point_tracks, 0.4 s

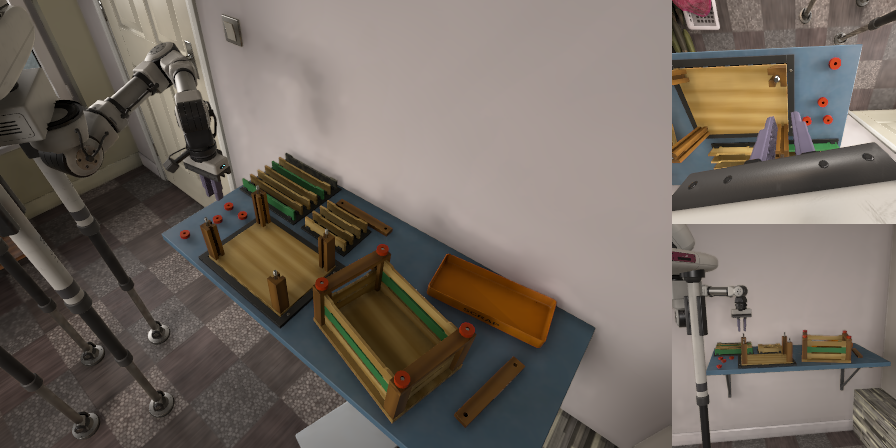R -319 -81 1028, 0 72 70, -86 -35 36, 21. Base. Camera 873, 1 -71 -70
0: (202.8, 153.9, 0.945)
1: (219.4, 194.8, 1.021)
2: (207.6, 189.7, 1.036)
base: (0.000, 0.000, 0.000)

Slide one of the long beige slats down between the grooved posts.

0: (231.0, 137.0, 1.016)
1: (246.0, 174.4, 1.099)
2: (231.4, 174.0, 1.100)
